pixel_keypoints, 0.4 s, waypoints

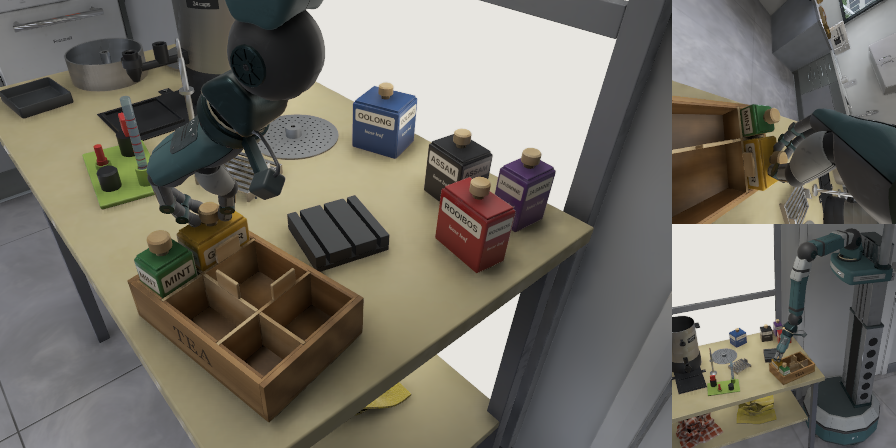R -142 -14 606, 9 53 84, -99 -1 11, 17, tips 15 31 125, 24 63 125, 6 63 125. Camera 473, -1 -79 -62

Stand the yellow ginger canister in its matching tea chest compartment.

R334360489390470490354470491t500497500i500503500m500503500
